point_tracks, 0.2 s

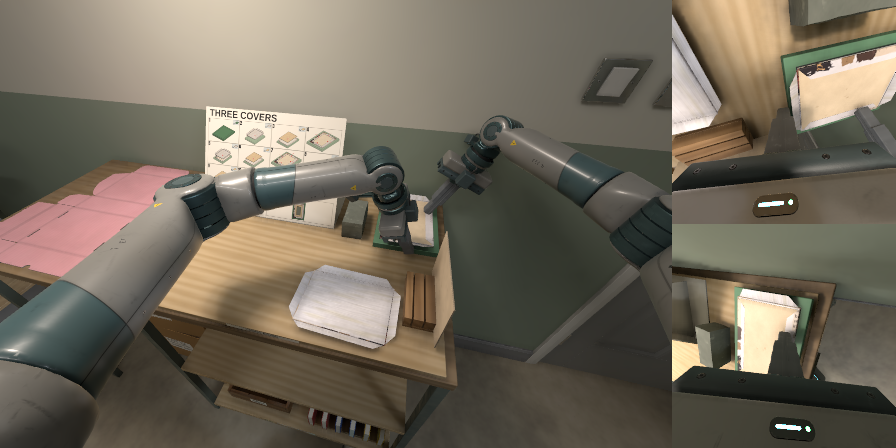R 271 -45 787, -41 62 67, 88 46 11, 0. L 181 62 677, 38 62 69, 24 -78 58, 0. Base. Camera 535, 0 -75 -66
0: (457.2, 177.6, 0.706)
1: (425.0, 206.0, 0.786)
2: (430.8, 209.2, 0.788)
10: (396.6, 217.2, 0.594)
11: (407.4, 244.3, 0.682)
12: (406.7, 250.9, 0.671)
base: (0.000, 0.000, 0.000)

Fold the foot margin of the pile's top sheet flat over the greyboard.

0: (456.8, 178.5, 0.708)
1: (424.8, 206.9, 0.788)
2: (430.6, 210.0, 0.790)
10: (397.2, 213.0, 0.593)
11: (407.9, 240.7, 0.681)
12: (407.3, 247.3, 0.670)
